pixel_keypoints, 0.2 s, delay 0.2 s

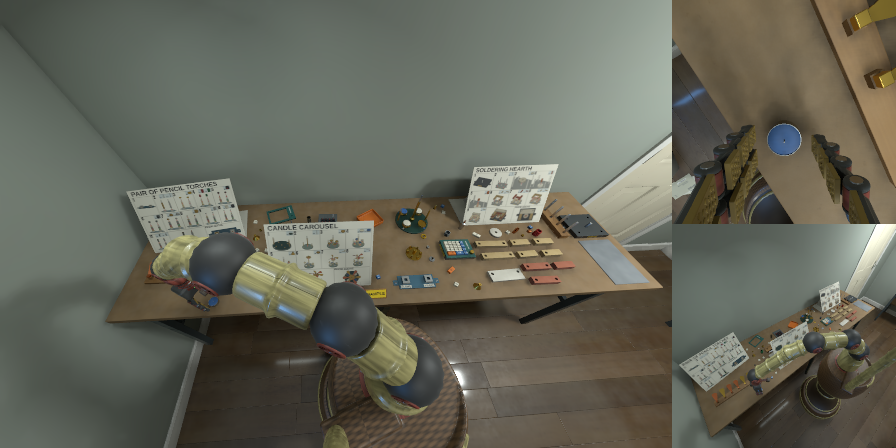R -503 296 891, 0 61 79, 39 -73 56, 56. Base. Camera 936, 1 -61 -79

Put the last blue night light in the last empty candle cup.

R359593504368624504381598504 B500500500
